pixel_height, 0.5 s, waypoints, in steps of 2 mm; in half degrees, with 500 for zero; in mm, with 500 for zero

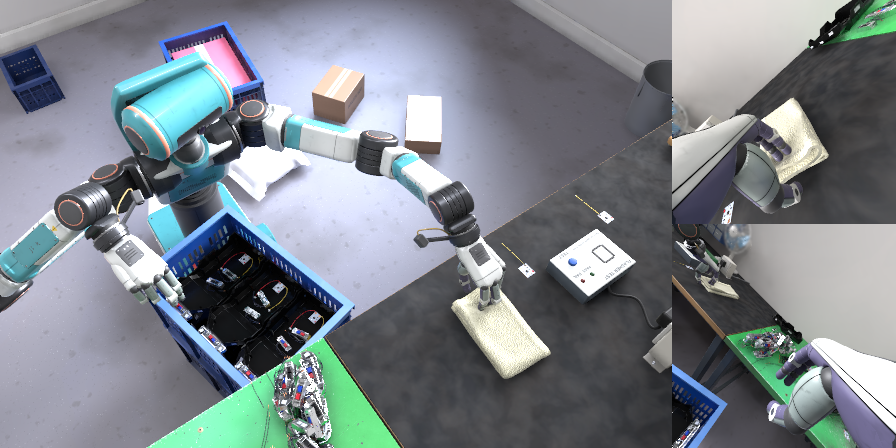R -348 901 503, 19 97 -17, 72 -26 -64, 30, tips 15 25 122, 23 70 123, 7 70 123, -9 31 79, -18 32 71. L 263 1048 564, 9 99 -12, -55 15 82, 38, tips 14 -19 123, 24 -72 123, 6 -71 122, -9 -31 78, -19 -32 70. Camera 1819, -3 81 59, 100 4 0

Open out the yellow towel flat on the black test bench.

R169292459500500500499t500499499i500499500m500500500r500500499l501501500 L477298385504500503490t501491499i500503500m500504500r500500499l500499501
